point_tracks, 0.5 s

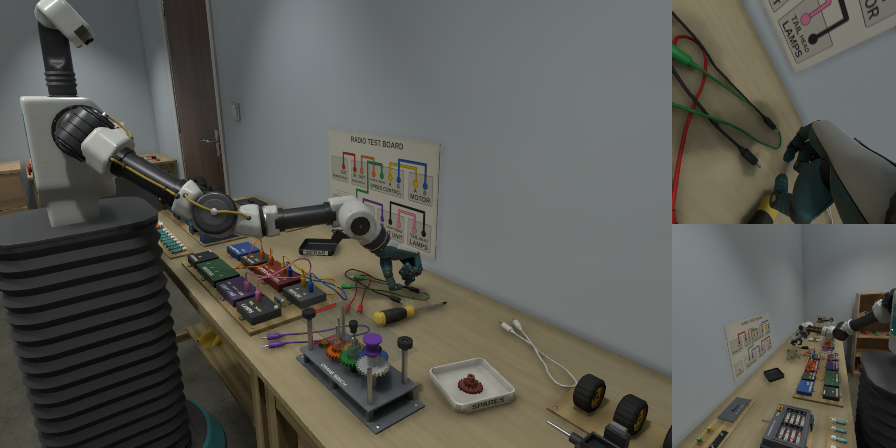R 167 157 1085, 28 96 2, 72 -23 65, 8, tips 17 31 106, 18 63 108, 6 43 75, -10 40 66, -21 39 59. Base. Camera 533, -3 -95 -31
0: (390.3, 240.5, 1.082)
1: (400.7, 290.0, 1.076)
2: (407.9, 286.3, 1.094)
3: (0.017, 0.031, 0.106)
4: (0.018, 0.063, 0.108)
5: (0.006, 0.043, 0.075)
6: (-0.010, 0.040, 0.066)
7: (-0.021, 0.039, 0.059)
base: (0.000, 0.000, 0.000)

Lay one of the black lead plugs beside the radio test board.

0: (381.3, 249.5, 1.117)
1: (391.4, 297.5, 1.110)
2: (398.5, 293.7, 1.129)
3: (0.017, 0.030, 0.107)
4: (0.018, 0.064, 0.108)
7: (-0.021, 0.040, 0.059)
